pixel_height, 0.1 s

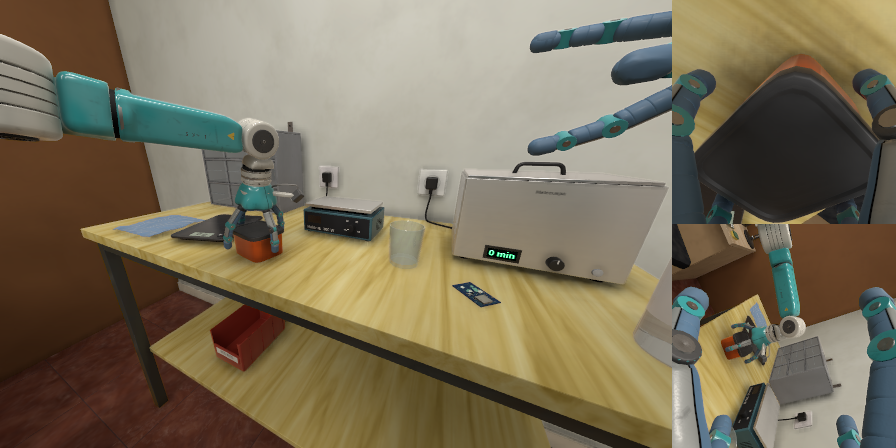R 180 -71 197, -93 7 36, 30 -40 86, 126, tips 0 -73 123, 72 0 123, 0 72 123, -72 0 123. L -185 187 490, -14 98 12, 76 19 -62, 121, tips 0 68 123, 67 0 123, 0 -67 123, -68 0 123. Camera 232, 0 31 95, 100 0 0

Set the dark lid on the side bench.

R578049302500500500500 L256234045499500500501t500500500i500500500m500500500r500500500
